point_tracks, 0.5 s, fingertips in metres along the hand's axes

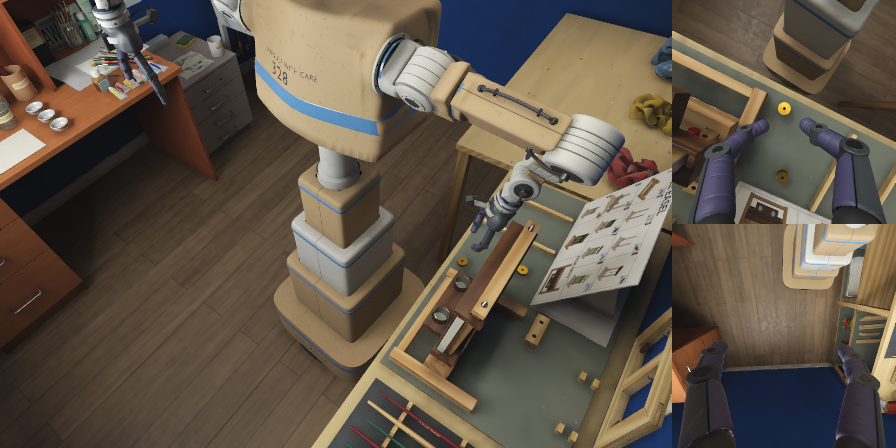R -416 -302 980, 7 61 79, 73 51 -46, 126, tips 0 -74 146, 0 74 147. L 359 34 1157, -22 54 81, 15 -80 58, 35, tips 0 26 146, 0 -25 146. Base. Camera 1100, -6 -61 -79
0: (120.4, 32.7, 0.885)
1: (127.5, 72.9, 1.013)
2: (163.2, 97.5, 0.946)
3 thumb: (0.000, -0.074, 0.146)
4 index: (0.000, 0.074, 0.147)
10: (497.9, 209.9, 1.060)
11: (473.9, 227.7, 1.173)
12: (474.5, 245.2, 1.141)
13 thumb: (0.000, 0.026, 0.146)
14 index: (0.000, -0.025, 0.146)
base: (0.000, 0.000, 0.000)

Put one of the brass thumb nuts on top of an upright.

0: (120.4, 32.7, 0.885)
1: (127.5, 72.9, 1.013)
2: (163.3, 97.4, 0.946)
10: (486.6, 220.3, 1.122)
11: (465.6, 240.4, 1.230)
12: (472.1, 256.9, 1.196)
13 thumb: (0.000, 0.027, 0.146)
